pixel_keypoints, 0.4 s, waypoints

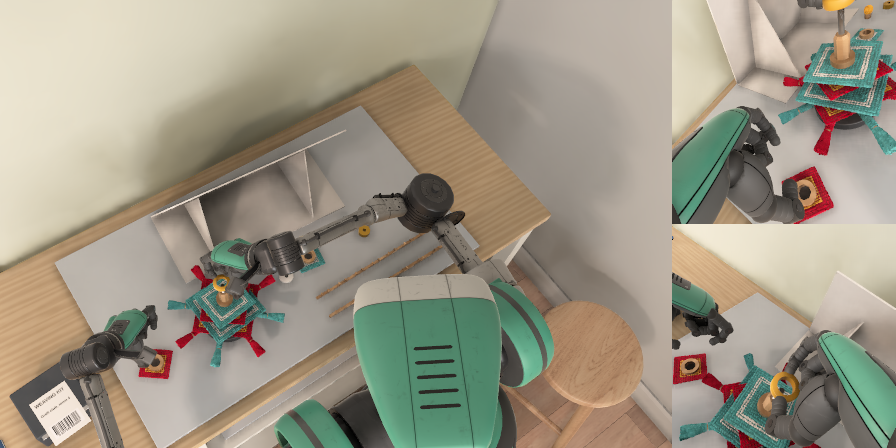R -228 121 1365, -27 64 72, -76 -60 26, 16, tips 17 25 107, 17 67 108, 6 45 63, -10 42 56, -22 42 51. L -371 239 1395, 20 49 85, -6 87 -49, 27, tips 16 -18 107, 16 -76 107, 6 -44 74, -10 -40 65, -22 -39 59. Base. Camera 2261, 8 -47 -88

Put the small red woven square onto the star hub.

R395542517389602518382592515t501511496i502488495m500500500r500500500l500500500 L287662516310712515315675516t500500500i500501500m500500500r500499500l500500499 B500500500
